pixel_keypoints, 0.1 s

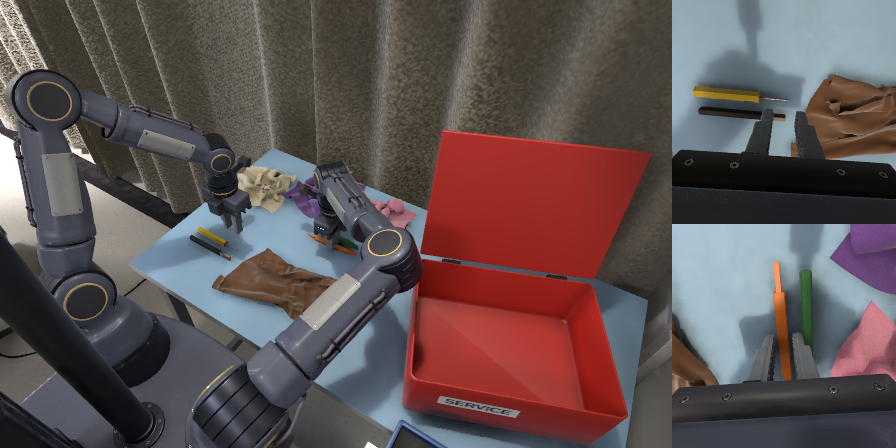R -8 50 1139, 0 70 72, 49 -63 61, 19. L -258 5 1074, 0 69 72, 85 39 -37, 24. Base. Camera 868, 0 -70 -72

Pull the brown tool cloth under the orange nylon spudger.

R496477498491534496500517500 L388448500 B500500500
